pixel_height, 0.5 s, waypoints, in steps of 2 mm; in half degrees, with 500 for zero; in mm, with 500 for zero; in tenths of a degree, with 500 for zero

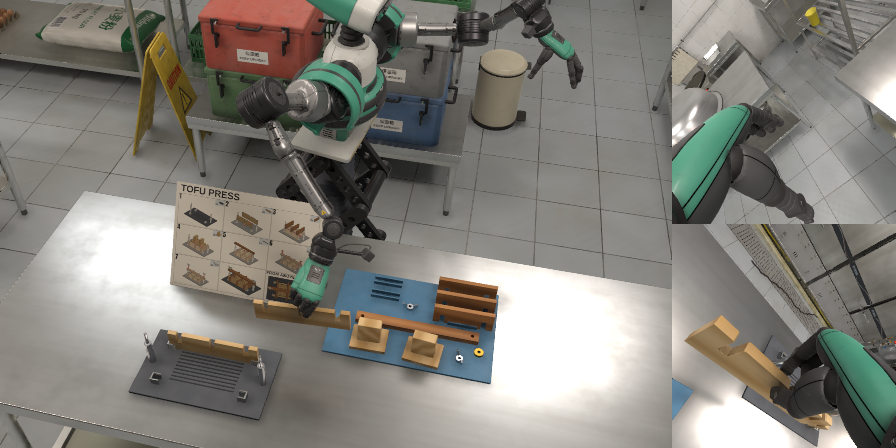R -64 1344 1106, -27 96 6, -23 -1 -97, 1, tips 15 35 124, 17 57 126, 6 45 62, -10 42 56, -22 42 51. L 601 1055 1685, 0 100 0, -93 0 36, 96, tips 15 12 123, 21 -106 124, 4 -106 125, -13 -107 122, -28 -104 102. Base. Camera 2330, 0 69 72, 100 -1 0

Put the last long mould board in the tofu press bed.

R226329503500500502499t501510497i501490497m500500500r500500501l500500500 L552078637 B500500500
